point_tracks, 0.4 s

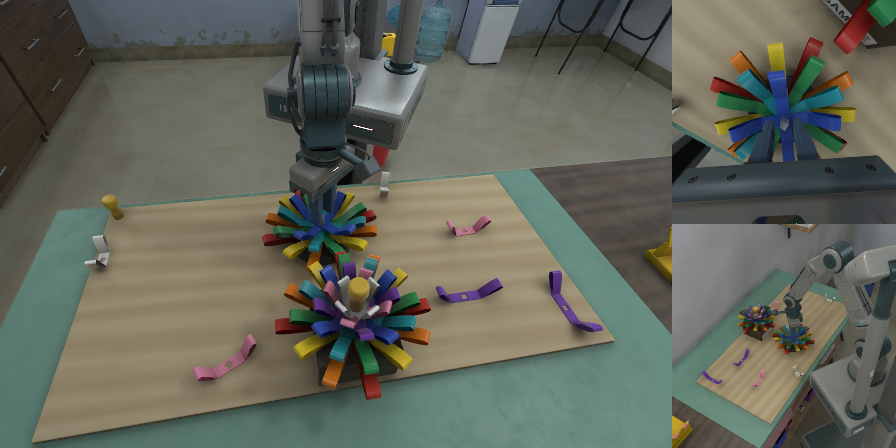R -24 -23 632, -3 68 73, -61 57 -56, 23. Base. Camera 545, 4 -67 -74
0: (322.1, 154.9, 0.544)
1: (329.0, 203.4, 0.644)
2: (314.0, 216.6, 0.620)
base: (0.000, 0.000, 0.000)

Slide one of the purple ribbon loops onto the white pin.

0: (371.3, 156.3, 0.504)
1: (368.0, 206.4, 0.606)
2: (358.4, 222.9, 0.579)
